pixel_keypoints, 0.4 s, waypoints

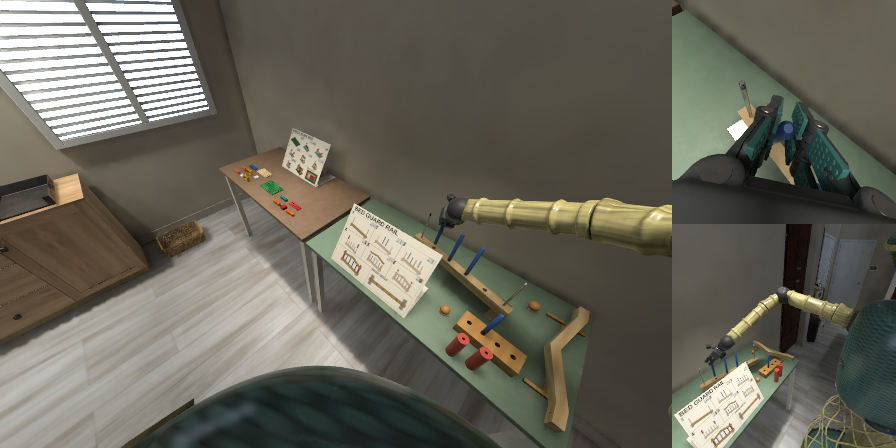R 484 -17 992, 24 14 96, 93 25 -27, 14. Base. Camera 883, 0 -73 -68

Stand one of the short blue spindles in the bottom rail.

R613490511604495508609497512 B500500500
